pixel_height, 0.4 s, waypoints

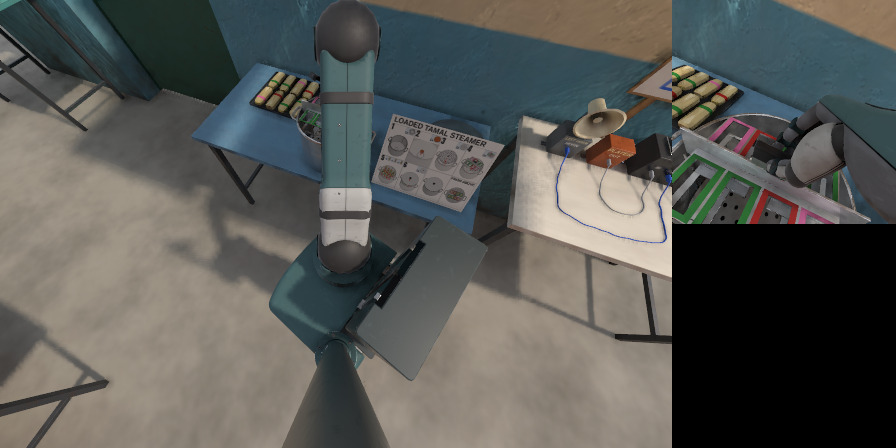R -16 608 804, -33 92 19, 44 -3 90, 7, tips 15 34 124, 21 55 125, 3 56 125. Base. Head -51 66. Camera 890, 0 91 41, 100 0 0

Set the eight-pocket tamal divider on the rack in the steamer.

R331112225497497499493t502515495i499490496m501495497 B500500500 E502500
